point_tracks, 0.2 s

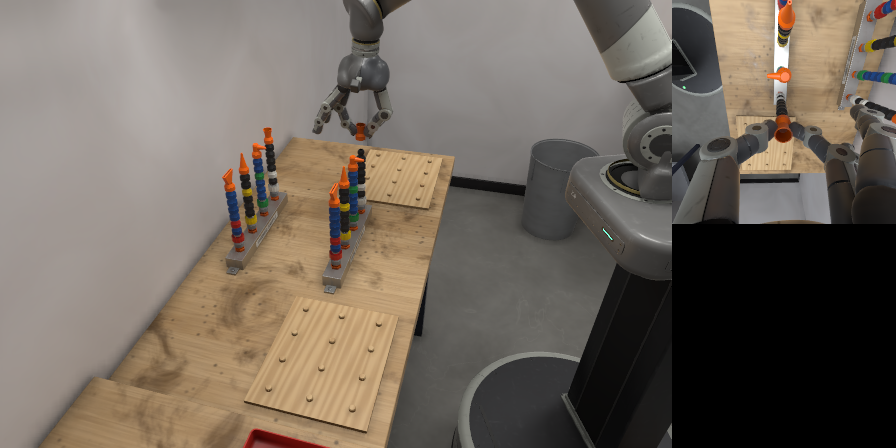R 57 -225 1260, -3 80 60, -96 -20 21, 12, tips 0 -20 176, 30 95 176, 0 15 178, -30 95 176. Base. Camera 840, -2 -80 -60
0: (362.6, 76.6, 1.187)
1: (366.3, 127.3, 1.256)
2: (352.8, 125.1, 1.263)
3: (0.000, -0.020, 0.176)
4: (0.030, 0.095, 0.176)
5: (0.000, 0.015, 0.178)
6: (-0.030, 0.095, 0.176)
base: (0.000, 0.000, 0.000)

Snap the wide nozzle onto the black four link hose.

0: (364.1, 85.2, 1.208)
1: (365.1, 134.1, 1.278)
2: (356.7, 132.7, 1.283)
3: (0.000, -0.013, 0.173)
5: (0.000, 0.005, 0.174)
6: (-0.030, 0.094, 0.176)
